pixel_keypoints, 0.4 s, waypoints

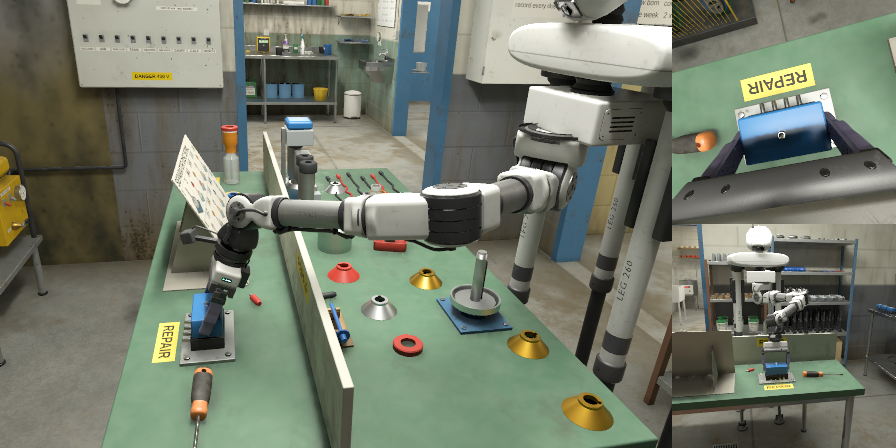R -249 170 1000, -41 87 28, -19 -39 90, 100. Base. Camera 608, 3 -92 -38

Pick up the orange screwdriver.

R394547498371655494373601503 B500500500
